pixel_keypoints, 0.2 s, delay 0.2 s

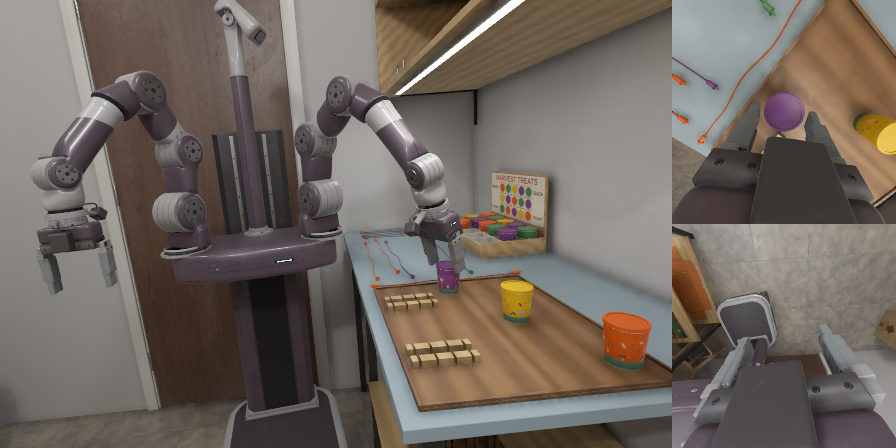R -522 122 714, 8 98 20, -98 11 -15, 94. L 256 89 805, 31 89 33, 53 13 -84, 65. Base. Camera 347, -8 -98 -20

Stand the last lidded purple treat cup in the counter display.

R235502500278581500218592500 L597494504621569510596559496 B500500500
